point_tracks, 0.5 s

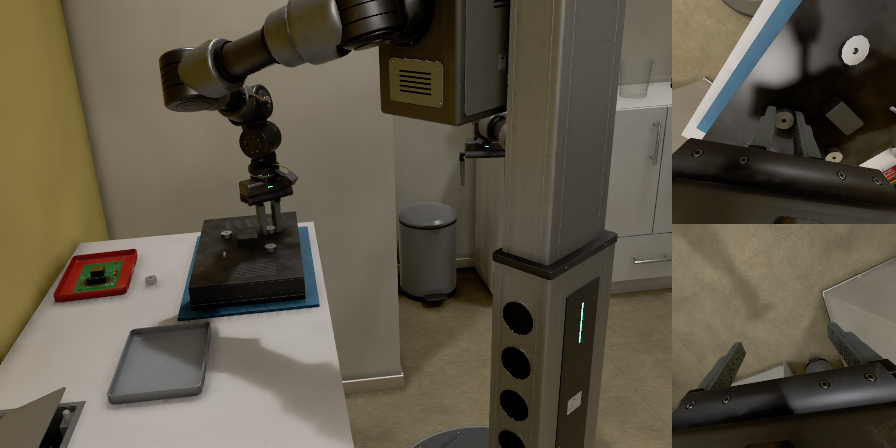R 423 -124 1906, 6 93 37, -99 1 13, 110. L -151 9 1533, 6 93 37, -83 26 -50, 23. Base. Camera 645, -6 -93 -37
0: (484.2, 138.5, 1.862)
1: (506.6, 179.0, 1.898)
2: (460.1, 180.0, 1.915)
10: (263.8, 177.2, 1.488)
11: (261.0, 229.5, 1.522)
12: (277.4, 224.6, 1.543)
base: (0.000, 0.000, 0.000)

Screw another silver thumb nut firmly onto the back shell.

0: (484.1, 138.4, 1.862)
1: (506.6, 178.9, 1.898)
2: (460.1, 179.9, 1.915)
10: (263.8, 177.2, 1.488)
11: (261.9, 226.0, 1.542)
12: (276.7, 228.1, 1.524)
